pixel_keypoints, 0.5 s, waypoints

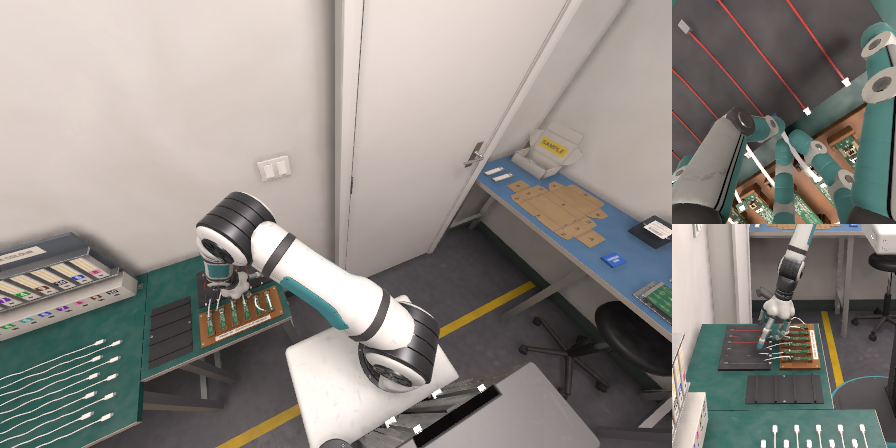R -377 262 947, -9 42 90, 32 87 -38, 9, tips 0 -12 144, 97 -32 140, 8 10 145, -7 10 145, -98 -32 140. Base. Camera 1731, 0 -63 -77

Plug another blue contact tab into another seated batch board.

R396585490405591488406598492t500504502i515495489m497496502r503496502l485495489 B500500500
